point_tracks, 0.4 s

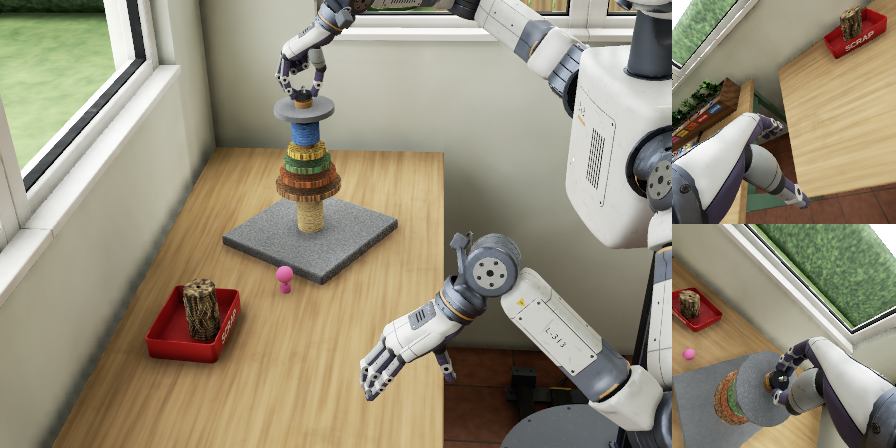R -66 -268 1651, 3 86 51, -100 4 1, 26, tips 14 27 124, 24 67 125, 6 67 125, -10 42 56, -22 41 51. L 106 221 1176, 3 86 51, 99 -8 7, 96, tips 15 12 123, 21 -106 124, 4 -106 125, -13 -107 122, -28 -104 102. Base. Camera 958, -3 -86 -51
0: (299.1, 31.7, 1.589)
1: (313.8, 89.6, 1.651)
2: (291.2, 90.4, 1.651)
3: (0.014, 0.027, 0.124)
4: (0.024, 0.067, 0.125)
5: (0.006, 0.067, 0.125)
6: (-0.010, 0.042, 0.056)
7: (-0.022, 0.041, 0.051)
10: (409.9, 309.8, 1.115)
11: (448.5, 373.5, 1.180)
12: (368.5, 380.6, 1.172)
13: (0.015, 0.012, 0.123)
14: (0.021, -0.106, 0.124)
15: (0.004, -0.106, 0.125)
16: (-0.013, -0.107, 0.122)
17: (-0.028, -0.104, 0.102)
base: (0.000, 0.000, 0.000)

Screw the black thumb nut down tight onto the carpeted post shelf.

0: (298.3, 31.6, 1.590)
1: (306.7, 92.0, 1.640)
2: (297.0, 88.0, 1.661)
3: (0.017, 0.036, 0.122)
4: (0.023, 0.061, 0.123)
5: (0.006, 0.064, 0.123)
6: (-0.010, 0.043, 0.056)
7: (-0.021, 0.041, 0.051)
10: (409.7, 310.0, 1.115)
11: (448.2, 373.6, 1.180)
12: (368.3, 380.8, 1.172)
